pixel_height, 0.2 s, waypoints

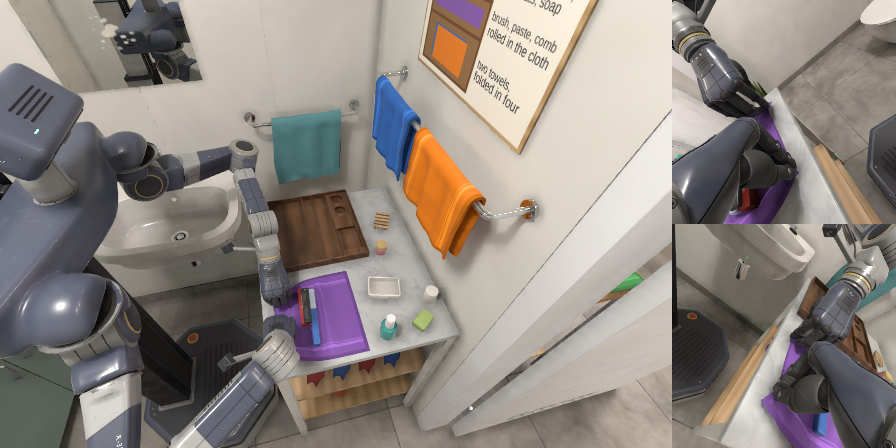R -157 815 321, 0 100 0, -23 0 97, 0, tips 14 42 125, 20 48 125, 4 49 126, -12 47 122, -28 49 110. L -188 830 453, 0 100 0, -23 0 97, 0, tips 14 -38 126, 22 -48 125, 4 -48 126, -13 -47 122, -27 -49 109. Base. Camera 850, -1 74 67, 100 1 0

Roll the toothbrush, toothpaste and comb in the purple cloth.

R275343035500500500501t503520492i499490496m501494497r500499500l500500500 L271298028500499499500t503474491i498511496m501506497r500500500l500500500 B500500501
